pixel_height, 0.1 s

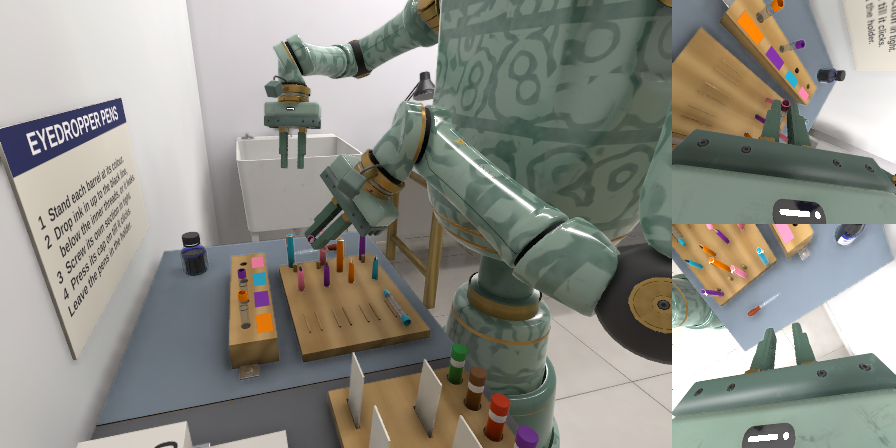R -92 184 767, -3 97 -25, -99 -1 10, 24. L -28 235 508, -63 75 18, -52 -58 63, 11. Base. Camera 367, 0 39 92, 100 0 0

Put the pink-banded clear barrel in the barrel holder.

R292162183500500500500 L289227134471516523489
